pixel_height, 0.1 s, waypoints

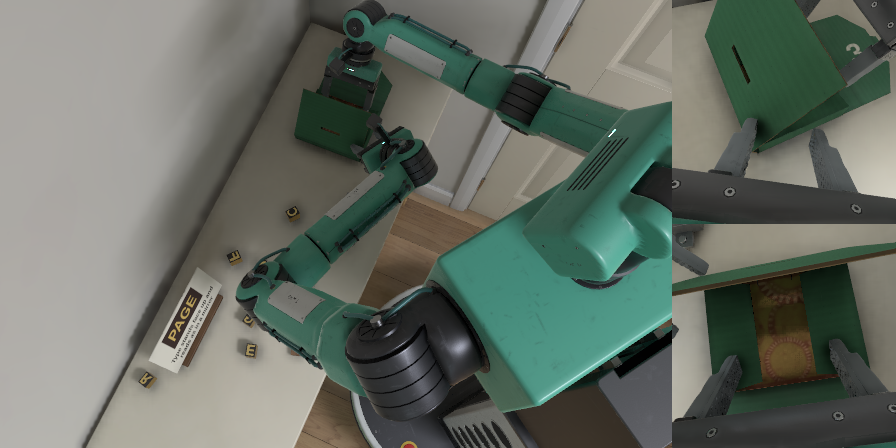R 19 1377 718, -19 87 -46, -93 0 38, 85. L 67 1358 620, -39 74 55, 82 1 58, 51. Base. Camera 1419, 0 95 30, 100 0 0

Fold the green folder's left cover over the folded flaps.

R344107036500499501499 L370136059492532496499 B500500500
